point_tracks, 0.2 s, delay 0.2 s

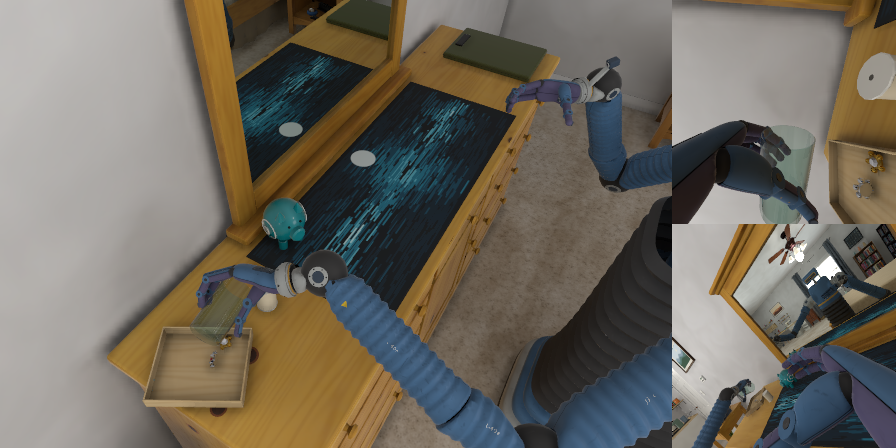R 487 -268 1158, -54 66 -52, -84 -43 32, 116, tips 15 -27 139, 23 111 142, 6 111 142, -11 111 137. L -223 181 970, -63 74 23, 74 66 -13, 74, tips 15 3 144, 22 -85 142, 5 -86 143, -11 -84 138. Camera 999, 1 -67 -74
0: (554.7, 84.5, 1.221)
1: (568.2, 120.7, 1.136)
2: (512.0, 100.6, 1.180)
3: (0.015, -0.027, 0.139)
4: (0.023, 0.111, 0.142)
5: (0.006, 0.111, 0.142)
6: (-0.011, 0.111, 0.137)
10: (258.5, 270.4, 0.943)
11: (239.8, 330.0, 0.964)
12: (206.5, 297.9, 0.976)
13: (0.015, 0.003, 0.144)
14: (0.022, -0.085, 0.142)
15: (0.005, -0.086, 0.143)
16: (-0.011, -0.084, 0.138)

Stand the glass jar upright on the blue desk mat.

0: (554.7, 84.5, 1.221)
1: (568.2, 120.8, 1.136)
2: (512.1, 100.5, 1.180)
10: (290.5, 241.1, 0.967)
11: (272.0, 290.4, 1.021)
12: (243.9, 265.6, 1.019)
13: (0.014, -0.022, 0.147)
14: (0.021, -0.064, 0.139)
15: (0.006, -0.076, 0.141)
16: (-0.010, -0.077, 0.137)
